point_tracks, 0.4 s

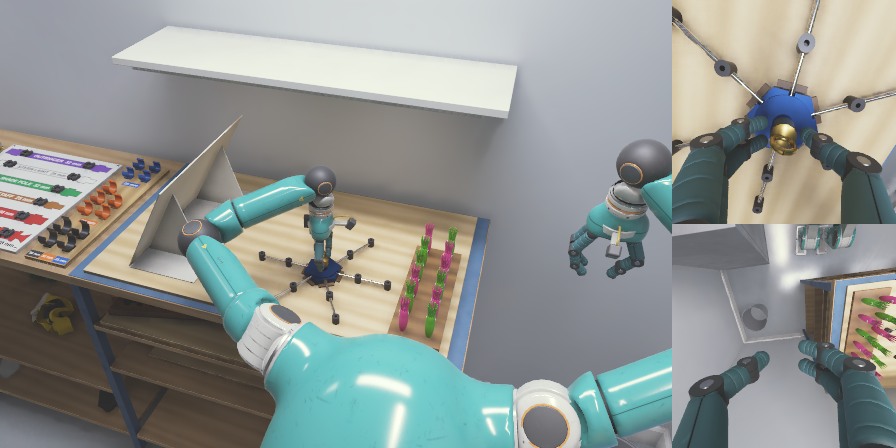R 460 76 966, 6 70 72, -92 -23 30, 31, tips 0 -25 145, 12 24 147, -12 23 147. L -35 89 1393, 0 80 60, -12 60 -79, 34, tips 0 26 145, 12 -25 147, -12 -25 147. Base. Camera 975, 0 -80 -60
0: (618.4, 218.2, 0.880)
1: (612.7, 270.0, 0.958)
2: (581.6, 262.5, 0.974)
3: (0.000, -0.025, 0.145)
4: (0.012, 0.024, 0.147)
5: (-0.012, 0.023, 0.147)
10: (320.4, 220.1, 1.320)
11: (319.6, 265.2, 1.371)
12: (322.7, 251.2, 1.414)
13: (0.000, 0.026, 0.145)
14: (0.012, -0.025, 0.147)
15: (-0.012, -0.025, 0.147)
base: (0.000, 0.000, 0.000)

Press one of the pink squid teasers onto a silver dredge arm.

0: (618.4, 218.2, 0.880)
1: (612.6, 269.9, 0.958)
2: (581.6, 262.5, 0.974)
3: (0.000, -0.024, 0.146)
10: (320.5, 215.3, 1.311)
11: (319.4, 261.9, 1.358)
12: (323.0, 245.8, 1.408)
13: (0.000, 0.031, 0.145)
14: (0.012, -0.029, 0.147)
15: (-0.012, -0.030, 0.147)
